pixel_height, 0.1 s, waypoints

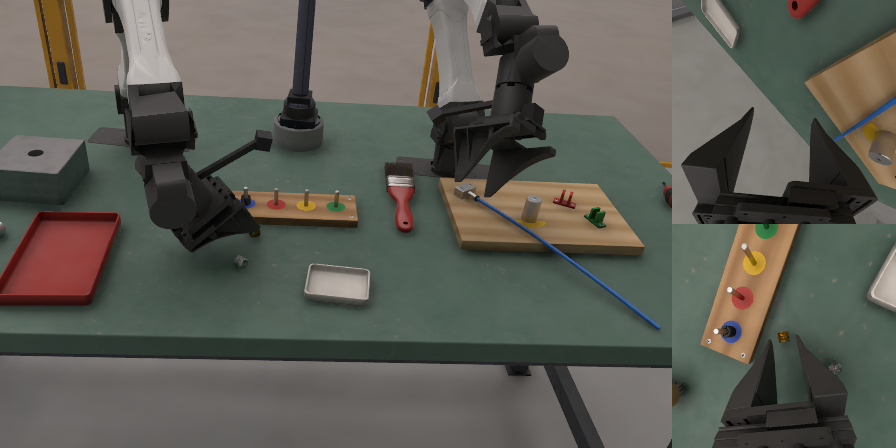R -96 541 805, 43 85 29, 54 1 -84, 31. L 246 466 834, -15 72 -68, 76 52 39, 75. Camera 576, 4 56 83, 100 -7 0

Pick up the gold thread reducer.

R247224021500502499500 L474182109
